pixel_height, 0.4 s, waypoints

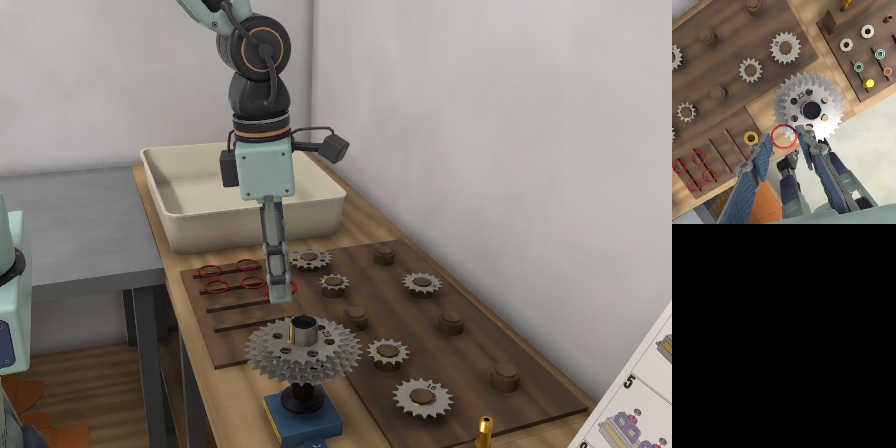R -57 390 713, 10 100 2, 9 1 -100, 41. Base. Camera 574, 1 41 91, 100 -3 0

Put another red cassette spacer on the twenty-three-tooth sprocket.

R298301178500490497492 B500500500
